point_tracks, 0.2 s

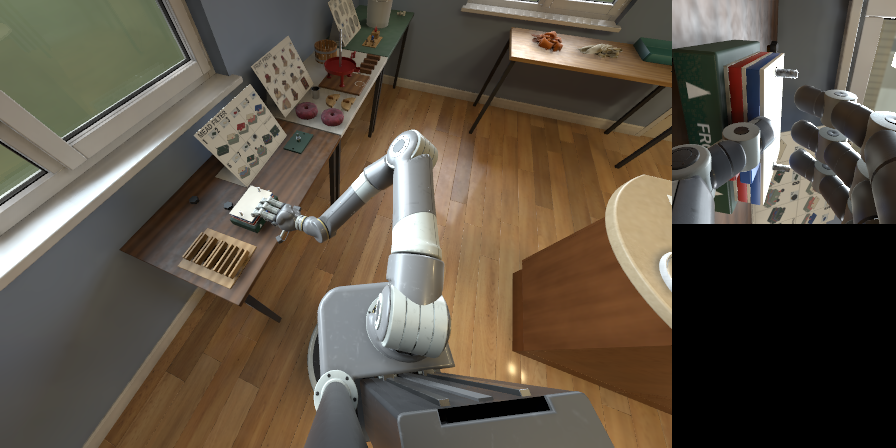R -301 -49 913, -91 -24 32, -14 -56 -82, 12, tips 0 -19 176, 30 17 178, 0 16 178, -30 17 178. Base. Camera 1605, 0 -51 -86
0: (286.0, 217.9, 0.874)
1: (262.8, 213.3, 0.926)
2: (259.6, 208.6, 0.900)
3: (0.000, -0.019, 0.176)
4: (0.030, 0.017, 0.178)
5: (0.000, 0.016, 0.178)
6: (-0.030, 0.017, 0.178)
base: (0.000, 0.000, 0.000)

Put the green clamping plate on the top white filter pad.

0: (286.2, 216.2, 0.863)
1: (263.7, 211.8, 0.920)
2: (260.2, 206.8, 0.894)
3: (0.000, -0.018, 0.176)
4: (0.030, 0.016, 0.179)
